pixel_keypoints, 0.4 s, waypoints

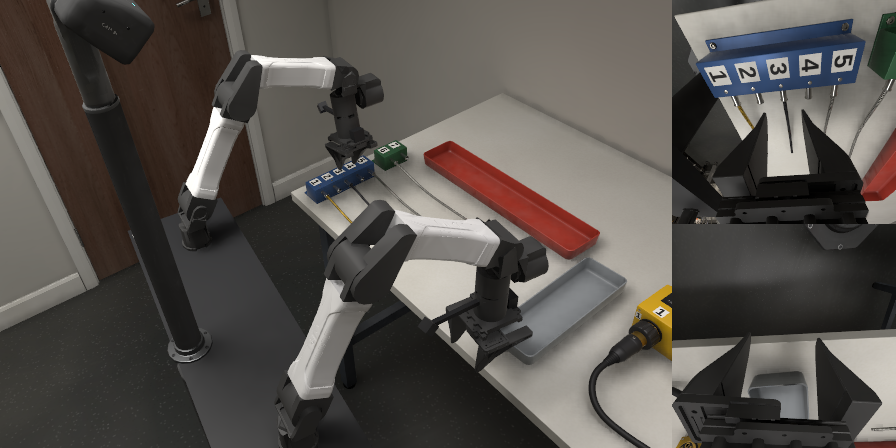R 237 235 1206, 8 77 63, -42 -55 72, 75. L 25 -154 1654, 18 85 49, 85 -39 37, 40. Camera 1036, -10 -76 -64

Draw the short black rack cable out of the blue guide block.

L507379514525437511510449514
